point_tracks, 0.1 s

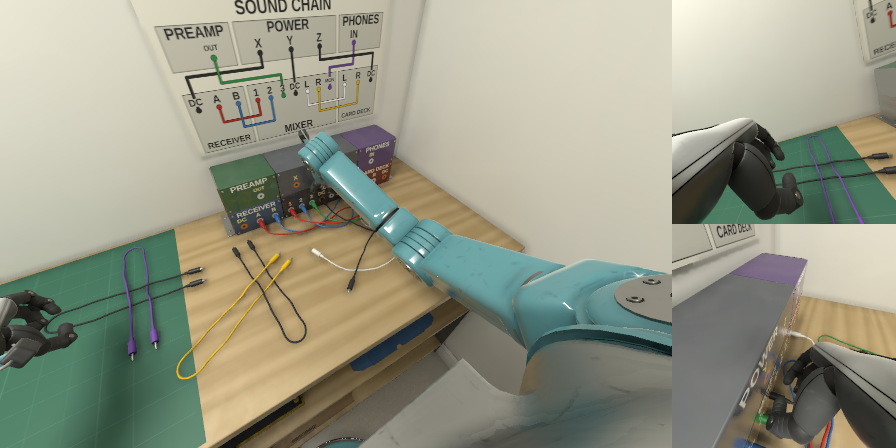R -38 -93 723, -47 34 81, 86 -4 51, 11, tips 16 28 106, 18 65 107, 7 43 70. L -436 155 402, 5 29 96, 74 64 -23, 12, tips 17 -28 107, 17 -66 108, 6 -44 74. Base. Head -31 45. Camera 512, 0 -71 -71
0: (342.5, 169.9, 0.625)
1: (317.4, 190.8, 0.715)
2: (326.7, 191.2, 0.731)
3: (0.016, 0.028, 0.106)
4: (0.018, 0.065, 0.107)
5: (0.007, 0.043, 0.070)
10: (-47.7, 327.0, 0.287)
11: (69.9, 325.8, 0.398)
12: (60.3, 311.6, 0.405)
13: (0.017, -0.028, 0.107)
14: (0.017, -0.066, 0.108)
15: (0.006, -0.044, 0.074)
base: (0.000, 0.000, 0.000)
head: (-0.542, 0.785)

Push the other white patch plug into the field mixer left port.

0: (346.0, 175.6, 0.604)
1: (319.8, 196.8, 0.694)
2: (329.3, 196.4, 0.710)
3: (0.017, 0.028, 0.107)
4: (0.017, 0.065, 0.107)
5: (0.007, 0.043, 0.074)
10: (-47.7, 326.6, 0.287)
11: (69.9, 325.6, 0.398)
12: (60.3, 311.4, 0.405)
head: (-0.539, 0.785)
